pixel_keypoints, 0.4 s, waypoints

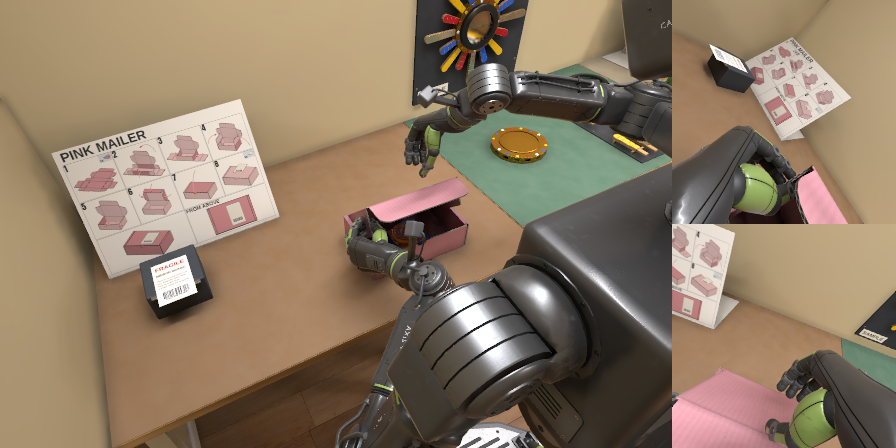R 167 -121 927, -18 82 54, -34 -57 75, 34, tips 15 22 125, 21 72 125, 4 71 125, -13 72 121, -28 74 109. L 61 -1 935, 1 -54 84, 98 -14 -11, 0, tips 15 -38 125, 21 -53 125, 4 -53 125, -12 -51 122, -27 -50 109. Base. Camera 786, -8 -71 -70

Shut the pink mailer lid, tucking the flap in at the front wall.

R551354483567449464552436478t500500500m500500500r500501500 L530552503531499503524500502t502481493i500503499m501506497r501506497l500499500 B500500500
